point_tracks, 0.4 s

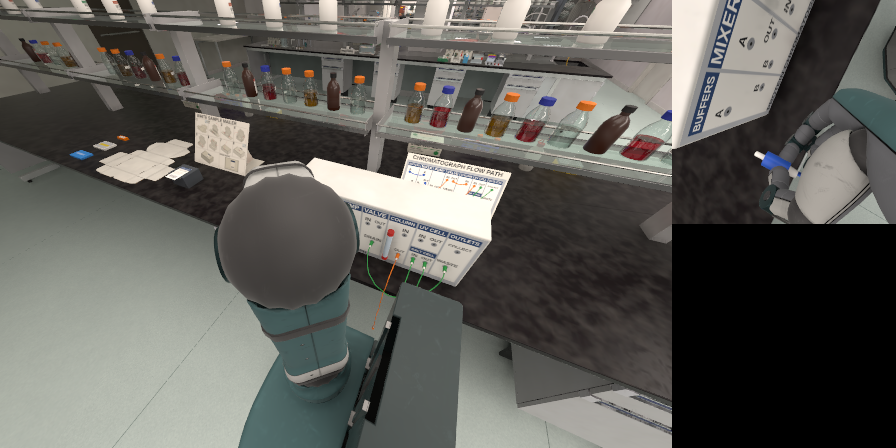R -174 -71 738, -56 -35 75, 44 64 63, 0, tips 19 36 106, 18 57 108, 7 46 63. Base. Head -66 46. Camera 1590, 0 -70 -72
0: (298.2, 212.9, 0.648)
1: (280.5, 199.2, 0.732)
2: (284.1, 203.6, 0.745)
3: (0.019, 0.036, 0.106)
4: (0.018, 0.057, 0.108)
5: (0.007, 0.046, 0.063)
base: (0.000, 0.000, 0.000)
head: (-1.149, 0.798)

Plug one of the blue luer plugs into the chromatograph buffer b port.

0: (304.7, 232.2, 0.727)
1: (289.1, 218.9, 0.815)
2: (292.3, 222.6, 0.827)
3: (0.021, 0.053, 0.097)
4: (0.023, 0.040, 0.096)
head: (-1.147, 0.798)
